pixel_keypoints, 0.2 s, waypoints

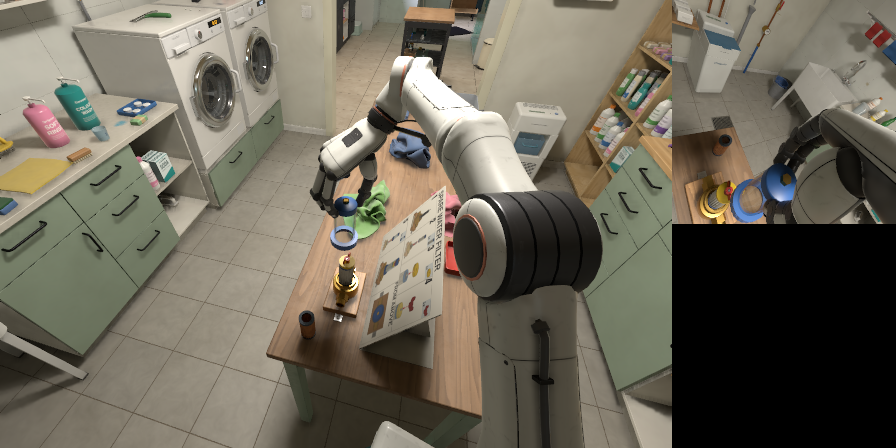R 24 -47 727, -1 68 73, -93 26 -25, 46, tips 21 33 176, 34 99 178, 9 100 177, -15 61 79, -31 59 72. Camera 817, 0 -70 -71

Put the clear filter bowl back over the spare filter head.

R514418477521477477502487477t502531492i498483496m500485495r500501500l501499500
